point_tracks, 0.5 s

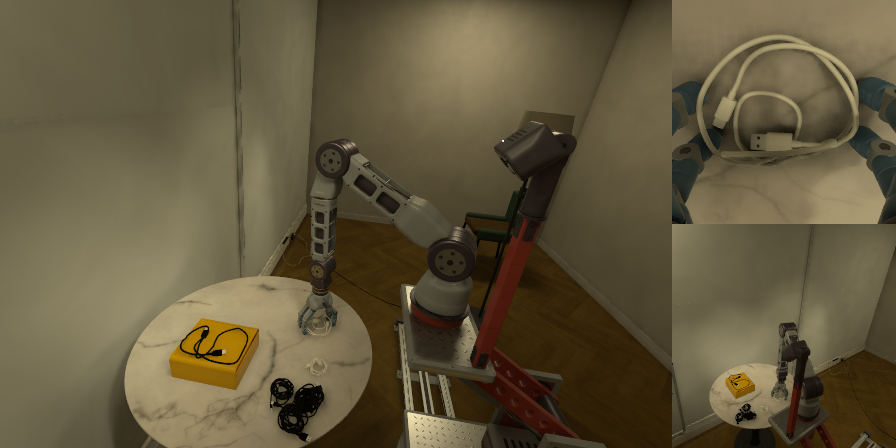R -71 376 1192, -10 91 40, -88 11 -47, 97, tips 19 -58 146, 18 56 147, -18 54 146, -18 -55 146. Base. Camera 835, 9 -91 -39
0: (318.7, 296.9, 1.144)
1: (329.9, 319.2, 1.219)
2: (301.8, 327.2, 1.165)
3: (0.019, -0.058, 0.146)
4: (0.018, 0.056, 0.147)
5: (-0.018, 0.054, 0.146)
6: (-0.018, -0.055, 0.146)
base: (0.000, 0.000, 0.000)

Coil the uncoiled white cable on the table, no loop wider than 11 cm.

0: (318.7, 296.9, 1.144)
1: (327.3, 319.9, 1.214)
2: (304.6, 326.4, 1.170)
3: (0.019, -0.048, 0.146)
4: (0.018, 0.043, 0.147)
5: (-0.018, 0.042, 0.146)
6: (-0.018, -0.043, 0.147)
